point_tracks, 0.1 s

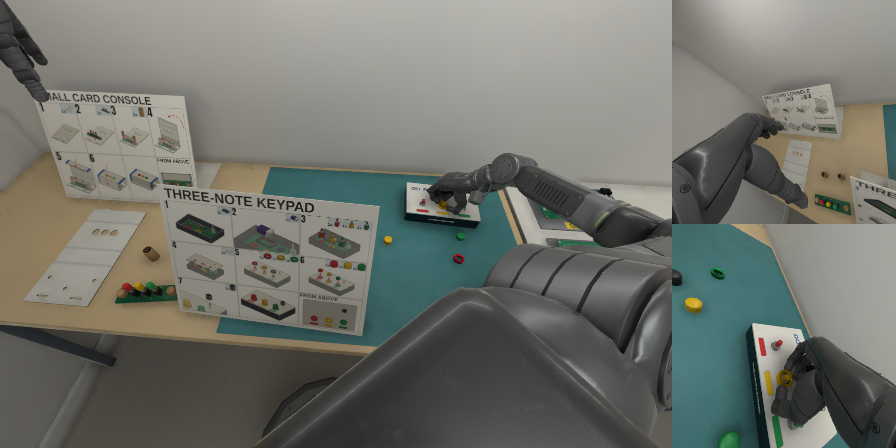R 302 -48 803, 1 61 79, -68 -58 45, 11, tips 17 27 106, 18 63 107, 6 43 74, -10 40 65, -21 39 59. L -401 -201 375, -1 61 80, 57 65 -49, 96, tips 15 12 123, 21 -106 124, 4 -106 125, -13 -107 122, -28 -104 102. Base. Head -35 52. Camera 643, 0 -61 -80
0: (454.8, 174.7, 0.708)
1: (445.5, 209.1, 0.796)
2: (436.2, 203.0, 0.810)
3: (0.017, 0.027, 0.106)
4: (0.018, 0.063, 0.107)
5: (0.006, 0.043, 0.074)
6: (-0.010, 0.040, 0.065)
7: (-0.021, 0.039, 0.059)
10: (-68.3, -52.9, 0.279)
11: (36.1, 90.3, 0.346)
12: (32.0, 56.2, 0.403)
13: (0.015, 0.012, 0.123)
14: (0.021, -0.106, 0.124)
15: (0.004, -0.106, 0.125)
16: (-0.013, -0.107, 0.122)
17: (-0.028, -0.104, 0.102)
base: (0.000, 0.000, 0.000)
head: (-0.612, 0.912)

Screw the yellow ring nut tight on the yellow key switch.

0: (455.3, 175.1, 0.708)
1: (443.4, 208.7, 0.798)
2: (438.6, 204.1, 0.808)
3: (0.018, 0.033, 0.104)
4: (0.019, 0.056, 0.104)
5: (0.006, 0.043, 0.071)
6: (-0.010, 0.040, 0.062)
7: (-0.020, 0.039, 0.056)
10: (-68.5, -53.2, 0.279)
11: (36.0, 90.3, 0.346)
12: (31.9, 56.1, 0.403)
